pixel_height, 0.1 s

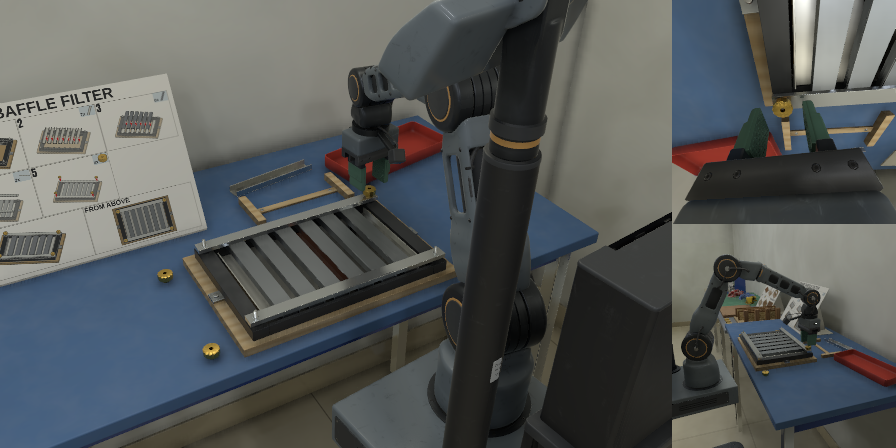R 70 692 1193, 0 100 -1, -81 0 -59, 44. Base. Camera 766, 1 56 83, 100 -1 0

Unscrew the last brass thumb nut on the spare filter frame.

R368180066500500500492 B500500500
